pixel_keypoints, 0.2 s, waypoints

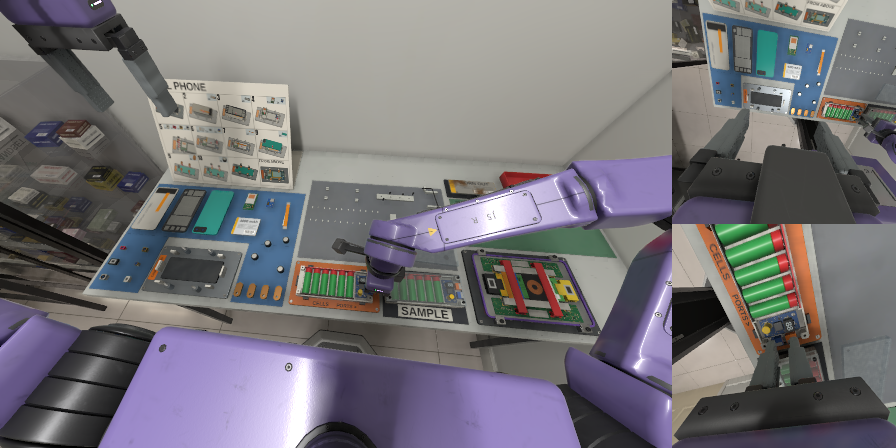R 89 141 533, 0 53 85, 20 -83 52, 18. L -300 -180 329, 0 53 85, 99 10 -7, 94. Base. Head 7 58. Camera 1382, 0 -53 -85

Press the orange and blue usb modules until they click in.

R547556503537597502539574502 L206145501 B501500500
